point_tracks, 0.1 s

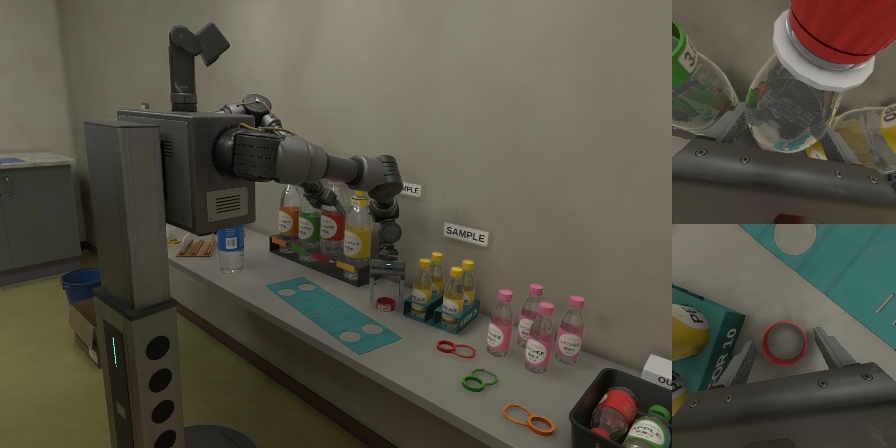R 159 236 1411, -6 99 -11, -100 -5 5, 81. L -14 -53 1657, 45 51 73, 77 20 -61, 93. Base. Camera 629, 4 -96 -27
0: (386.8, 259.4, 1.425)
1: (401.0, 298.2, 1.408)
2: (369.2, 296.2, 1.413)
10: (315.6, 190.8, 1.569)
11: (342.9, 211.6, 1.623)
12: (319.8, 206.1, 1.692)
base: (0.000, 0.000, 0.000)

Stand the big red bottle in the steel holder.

0: (386.2, 261.6, 1.426)
1: (400.6, 300.2, 1.409)
2: (368.8, 298.5, 1.414)
10: (315.1, 197.9, 1.575)
11: (340.9, 217.9, 1.633)
12: (320.8, 212.9, 1.693)
